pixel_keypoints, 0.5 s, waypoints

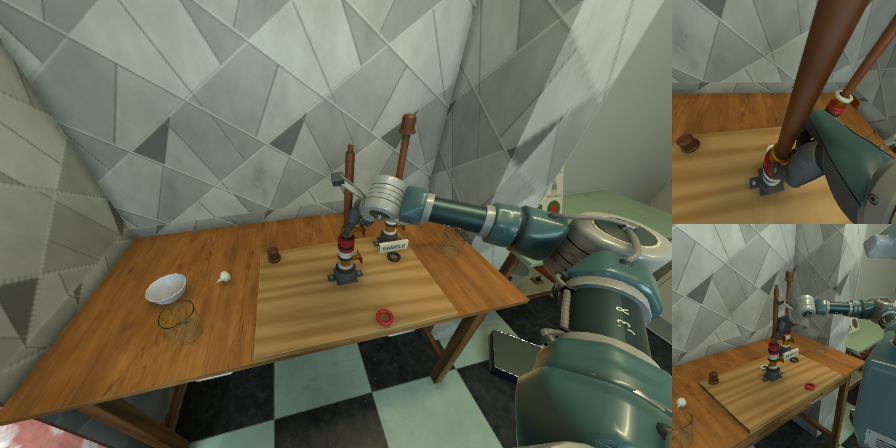R 33 12 643, -41 66 63, 30 -56 77, 18, tips 16 23 124, 15 68 125, 6 45 65, -10 43 58, -22 41 53. Base. Head -25 35. Camera 610, 0 -81 -58

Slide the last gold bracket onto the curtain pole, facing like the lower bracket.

R531465513510514521511506502t500507499i501493499m500500499r500500499l500500500 B500500500
